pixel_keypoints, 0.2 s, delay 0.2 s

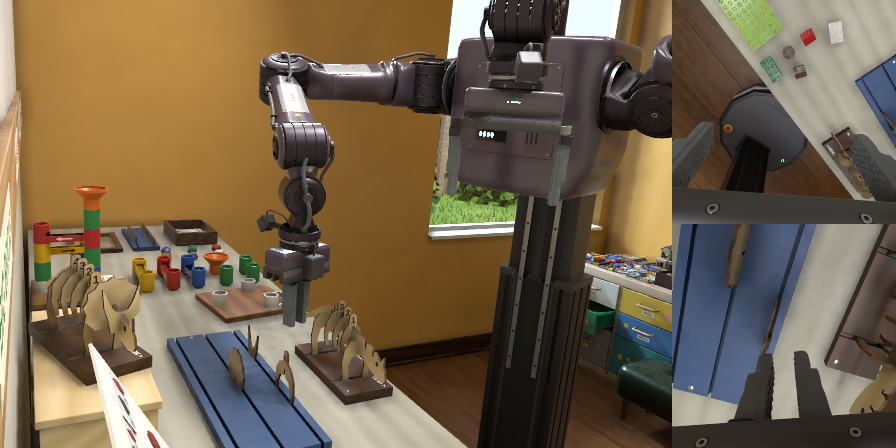R -69 155 987, -7 97 21, 64 -12 76, 16. L 205 -42 730, -6 97 21, -97 -11 22, 110. Camera 512, 7 -97 -21

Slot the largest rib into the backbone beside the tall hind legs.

R455559492442666495460661487 L676299500611440500719455499
